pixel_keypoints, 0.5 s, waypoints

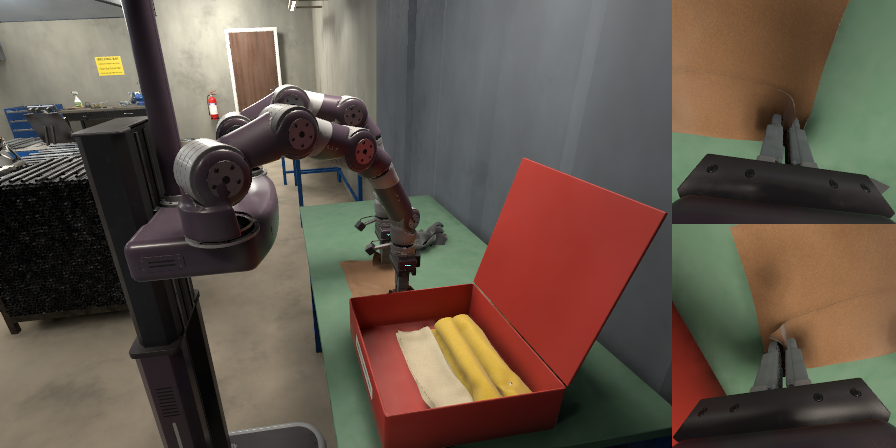R 186 188 1077, 3 92 40, -12 -39 91, 11. L 162 113 1253, 4 92 40, -12 -39 91, 11. Base. Camera 631, -4 -92 -40

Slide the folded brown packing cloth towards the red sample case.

R565541500567606484560587515 L548500501546542513550557487 B500501500
